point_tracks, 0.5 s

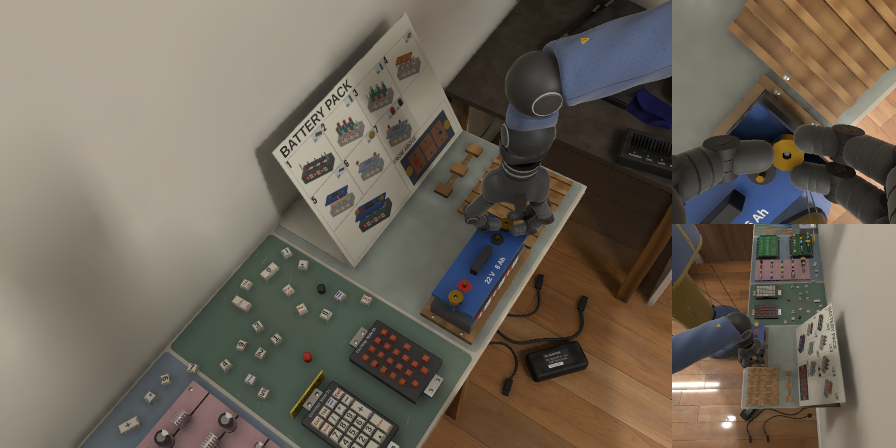R 312 5 1167, 9 54 84, 100 -8 -5, 12, tips 0 -19 157, 15 16 159, -15 15 159. Base. Camera 1092, -9 -54 -83
0: (513.2, 187.5, 1.066)
1: (494.9, 226.4, 1.167)
2: (512.4, 225.0, 1.166)
3: (0.000, -0.019, 0.157)
4: (0.015, 0.016, 0.159)
5: (-0.015, 0.015, 0.159)
base: (0.000, 0.000, 0.000)

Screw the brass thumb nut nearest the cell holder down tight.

0: (512.9, 186.7, 1.067)
1: (499.2, 222.0, 1.172)
2: (508.0, 228.0, 1.163)
3: (0.000, -0.002, 0.147)
4: (0.015, 0.002, 0.152)
5: (-0.015, 0.001, 0.152)
